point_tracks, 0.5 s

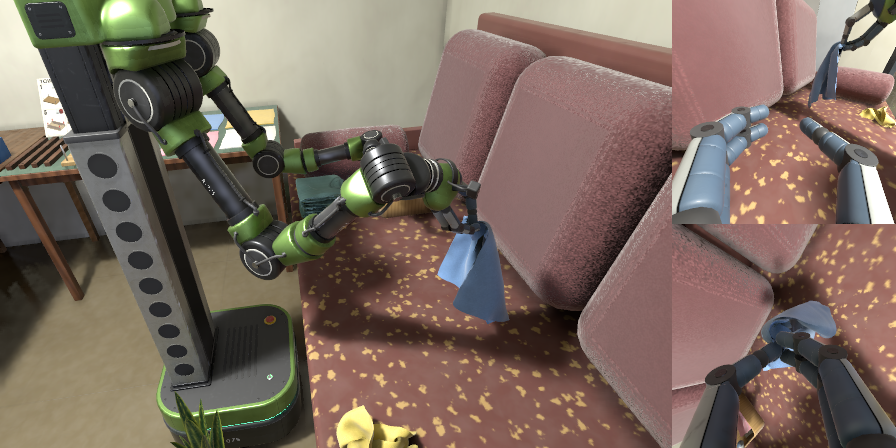R 259 1 778, 62 62 49, -54 78 -30, 0, tips 0 -11 144, 12 0 145, -12 1 146. L 206 -124 1145, 63 49 -61, -78 38 -50, 34, tips 0 26 145, 12 -25 146, -12 -25 146. Base. Camera 1454, -5 -84 -55
0: (438.3, 182.6, 0.719)
1: (470.9, 219.7, 0.781)
2: (466.3, 227.8, 0.775)
3: (0.000, -0.011, 0.144)
4: (0.012, 0.000, 0.145)
5: (-0.012, 0.001, 0.146)
10: (378.1, 162.8, 1.218)
11: (400.6, 182.6, 1.132)
12: (413.6, 176.5, 1.159)
13: (0.000, 0.026, 0.145)
14: (0.012, -0.025, 0.146)
15: (-0.012, -0.025, 0.146)
base: (0.000, 0.000, 0.000)

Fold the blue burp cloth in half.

0: (421.1, 147.7, 0.775)
1: (460.1, 178.1, 0.831)
2: (459.0, 185.6, 0.821)
3: (0.000, 0.012, 0.131)
4: (0.012, -0.015, 0.136)
5: (-0.012, -0.019, 0.135)
10: (378.0, 162.8, 1.218)
11: (400.5, 182.6, 1.132)
12: (413.6, 176.5, 1.159)
